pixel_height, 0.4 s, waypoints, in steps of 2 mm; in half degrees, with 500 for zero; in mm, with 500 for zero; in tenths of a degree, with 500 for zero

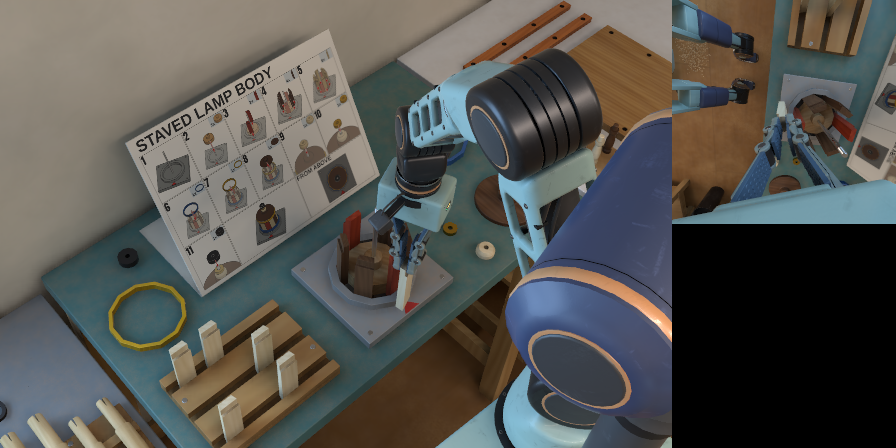R 120 1057 767, -1 100 0, -91 -1 42, 9. Base. Camera 2028, 1 78 62, 100 -1 0

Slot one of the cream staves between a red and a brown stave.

R418232481501486499491
